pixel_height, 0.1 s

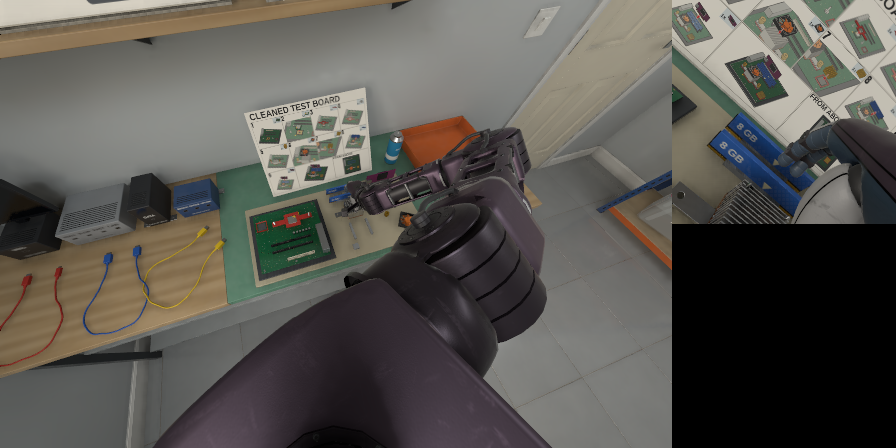R 54 645 439, -2 99 12, -30 -12 95, 67, tips 12 -1 104, 20 79 106, 5 80 105, -8 34 55, -18 33 50. Base. Head -42 62. Camera 729, 0 88 47, 100 0 0

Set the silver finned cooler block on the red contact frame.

R354200076487500498501t500500500i500500500m500500500r500500499l500500500 B500500500
